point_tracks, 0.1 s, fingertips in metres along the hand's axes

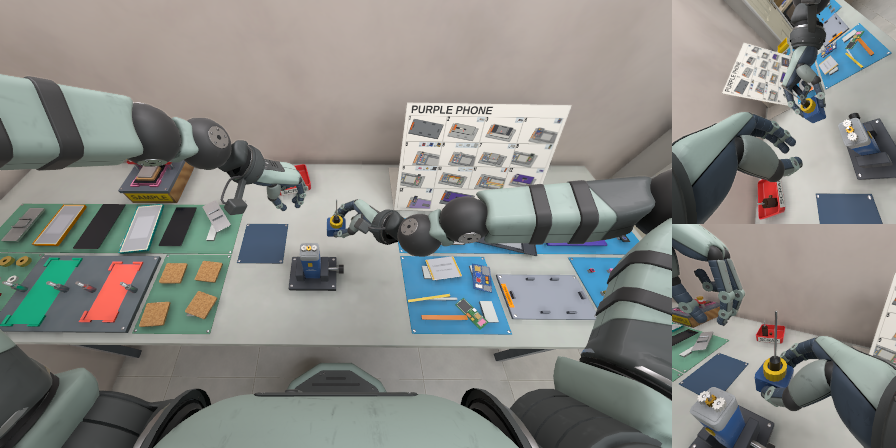R 5 3 567, -71 39 58, 2 -82 57, 30, tips 14 18 104, 20 60 106, 5 60 105, -9 36 46. L -96 -42 523, 0 57 82, -87 40 -28, 15, tips 13 -26 104, 20 -53 106, 6 -53 105, -8 -34 55. Base. Head 0 55. Camera 624, 0 -57 -82
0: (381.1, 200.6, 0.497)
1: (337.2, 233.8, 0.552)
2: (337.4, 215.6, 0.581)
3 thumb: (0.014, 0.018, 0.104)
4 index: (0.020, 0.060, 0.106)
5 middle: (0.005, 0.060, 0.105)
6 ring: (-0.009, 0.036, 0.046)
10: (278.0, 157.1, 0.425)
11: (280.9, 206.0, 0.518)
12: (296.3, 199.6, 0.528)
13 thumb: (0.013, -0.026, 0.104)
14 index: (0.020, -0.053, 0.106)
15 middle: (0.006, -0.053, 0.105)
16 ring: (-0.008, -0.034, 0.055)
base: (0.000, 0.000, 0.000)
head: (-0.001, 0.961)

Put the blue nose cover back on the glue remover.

0: (367.5, 204.1, 0.462)
1: (322.3, 236.2, 0.521)
2: (323.0, 222.5, 0.541)
3 thumb: (0.014, 0.027, 0.103)
4 index: (0.020, 0.055, 0.105)
5 middle: (0.005, 0.057, 0.104)
10: (277.3, 157.9, 0.424)
11: (280.6, 206.4, 0.518)
12: (295.8, 200.0, 0.528)
14 index: (0.020, -0.052, 0.105)
head: (0.001, 0.960)
